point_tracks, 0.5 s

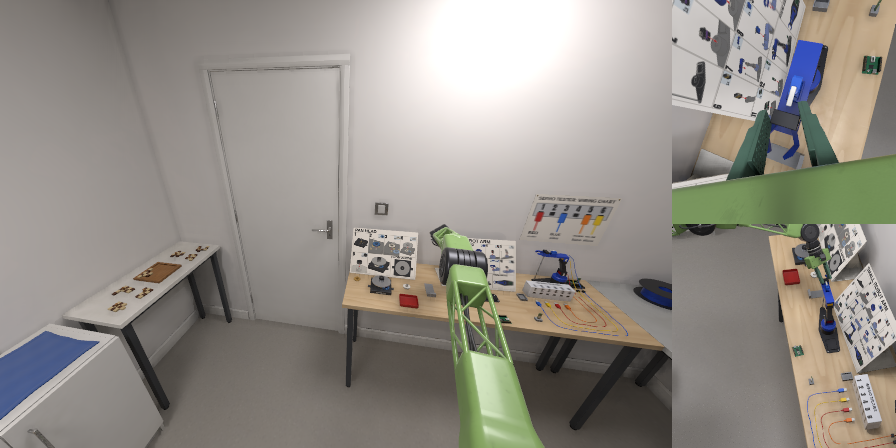R 672 210 1336, 58 63 51, 32 40 -86, 36. Base. Camera 970, 0 -91 -42
0: (448.8, 248.3, 1.275)
1: (452.5, 258.2, 1.360)
2: (460.1, 263.5, 1.312)
base: (0.000, 0.000, 0.000)

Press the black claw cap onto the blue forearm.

0: (448.4, 249.9, 1.280)
1: (452.7, 260.2, 1.361)
2: (459.0, 264.7, 1.321)
